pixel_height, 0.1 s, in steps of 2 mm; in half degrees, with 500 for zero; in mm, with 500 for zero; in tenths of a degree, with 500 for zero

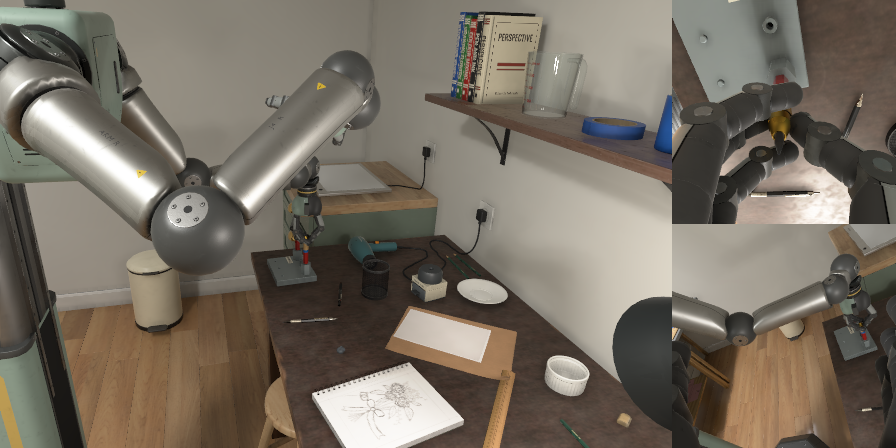R -49 166 944, -35 25 90, 89 38 24, 126, tips 0 -75 145, 23 74 147, 0 74 147, -23 74 147. L -73 619 1372, 0 100 0, 100 0 5, 9, tips 0 11 143, 23 2 142, 0 -16 147, -23 5 142. Base. Camera 1520, 1 38 92, 100 -3 0

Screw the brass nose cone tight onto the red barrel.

R307116677 L306238450501544500491t500489495i500499500m500518493r500500500 B500500500
